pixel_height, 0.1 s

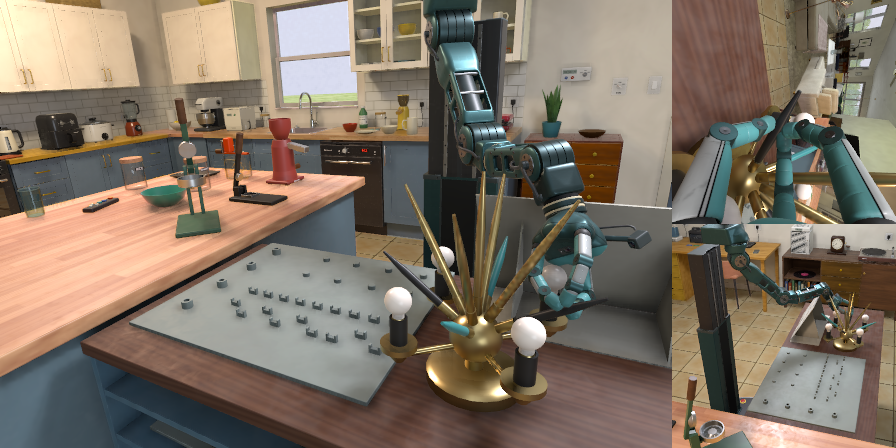R 298 308 536, -40 48 -78, -70 -71 -8, 5, tips 0 -20 152, 5 3 148, -6 3 152. Base. Camera 481, -2 31 95, 100 6 0

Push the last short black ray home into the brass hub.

R565300173500500500502t500500499i502501500m499500499 B500500500
